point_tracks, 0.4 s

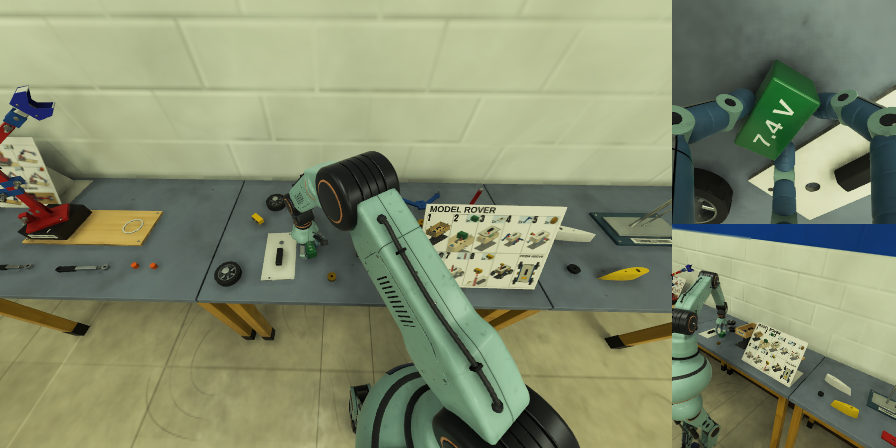R -108 91 867, 0 63 78, -93 29 -24, 43, tips 0 -32 147, 24 15 146, -24 14 146. Base. Camera 767, 0 -62 -78
0: (303.3, 227.6, 0.774)
1: (314.5, 244.3, 0.875)
2: (298.6, 249.6, 0.860)
3: (0.000, -0.032, 0.147)
4: (0.024, 0.015, 0.146)
5: (-0.024, 0.014, 0.146)
base: (0.000, 0.000, 0.000)

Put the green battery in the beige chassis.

0: (302.1, 221.0, 0.745)
1: (311.9, 239.7, 0.844)
2: (299.4, 243.7, 0.832)
3: (0.000, -0.024, 0.144)
4: (0.021, 0.011, 0.145)
5: (-0.021, 0.009, 0.145)
